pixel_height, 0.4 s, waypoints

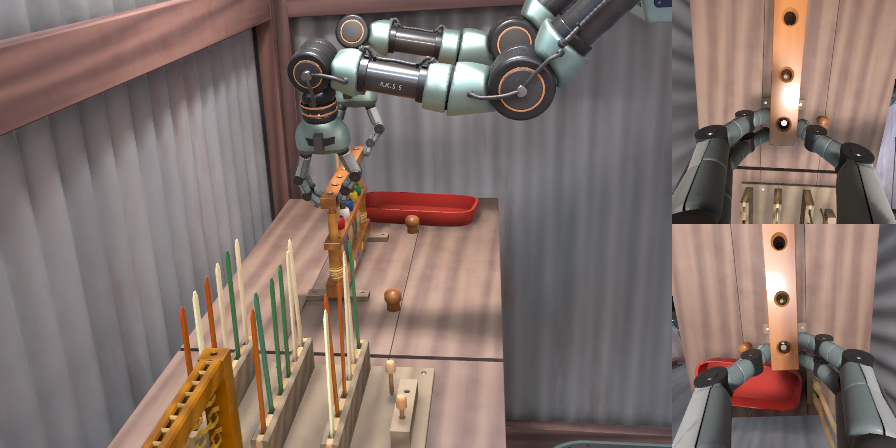R 15 413 1545, -4 98 -22, -98 0 18, 22, tips 0 -19 145, 12 20 146, -12 20 146. L -39 413 1255, 4 98 21, 98 0 -17, 22, tips 0 19 145, 12 -20 147, -12 -20 147. Base. Camera 613, -2 35 94, 100 7 0

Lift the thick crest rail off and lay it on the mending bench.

R356146204500500500485t500524489i500484494m500481493 L329191205500500500485t500477490i500520493m500517493 B500500500
